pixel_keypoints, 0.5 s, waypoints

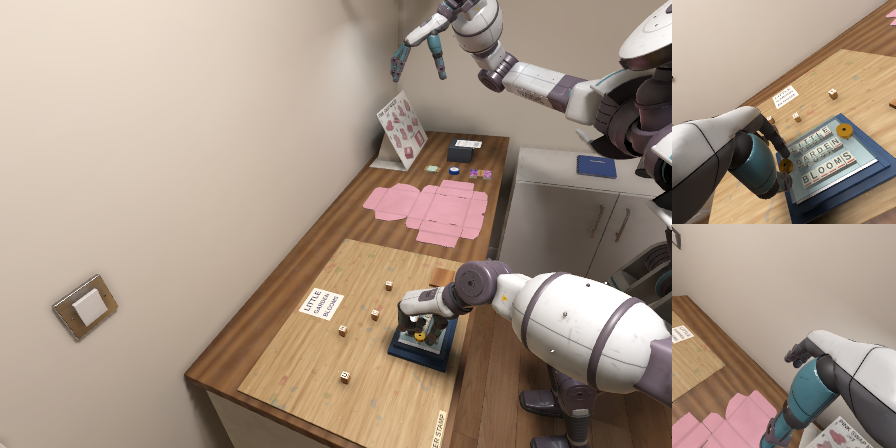R 260 -467 1136, 8 83 56, -98 -4 19, 119, tips 21 -14 152, 30 130 154, 6 130 155. L 198 259 854, 8 83 56, 90 18 -39, 12, tips 16 -35 153, 29 -81 155, 9 -55 88. Base. Camera 1644, -8 -83 -56

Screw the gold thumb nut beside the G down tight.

R583213500 L585608500586664503578660497t506489497i496512498m500500500 B500500500
